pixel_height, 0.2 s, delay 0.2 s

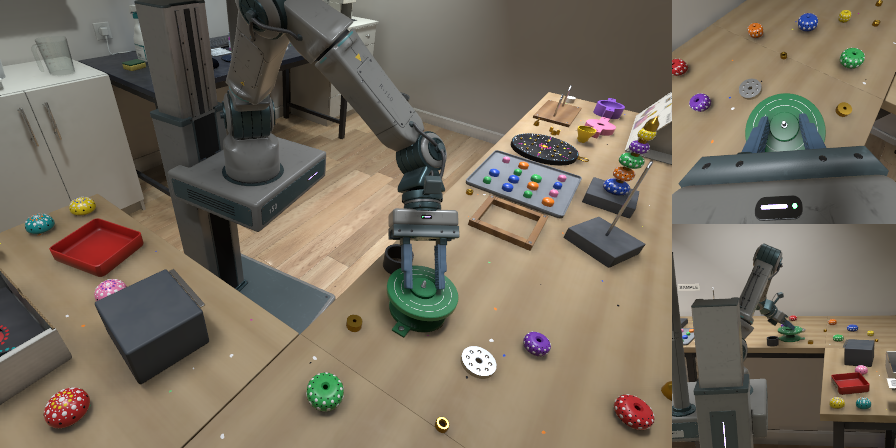R 174 460 460, 2 67 -74, -100 0 -3, 43. Camera 525, 3 60 80, 100 -6 0

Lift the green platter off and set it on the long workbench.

R424279070500500500490
